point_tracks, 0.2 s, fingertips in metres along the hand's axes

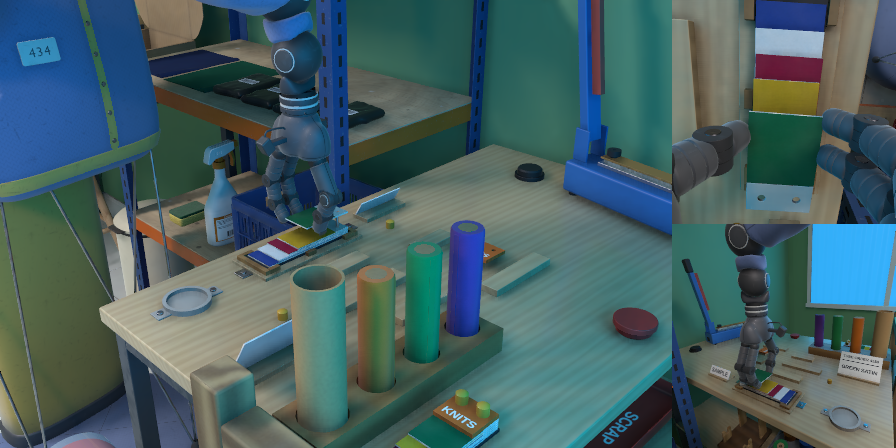R -51 -15 1267, 3 90 44, -68 -30 67, 51, tips 0 -37 176, 15 37 178, -15 37 178. Camera 603, -2 -90 -44
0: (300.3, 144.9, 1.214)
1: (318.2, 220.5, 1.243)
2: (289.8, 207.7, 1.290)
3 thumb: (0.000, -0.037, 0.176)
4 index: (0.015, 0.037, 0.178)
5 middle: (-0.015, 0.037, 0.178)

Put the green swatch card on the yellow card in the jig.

0: (301.7, 147.5, 1.215)
1: (315.5, 221.5, 1.250)
2: (292.7, 211.0, 1.286)
3 thumb: (0.000, -0.026, 0.174)
4 index: (0.015, 0.028, 0.176)
5 middle: (-0.015, 0.028, 0.176)
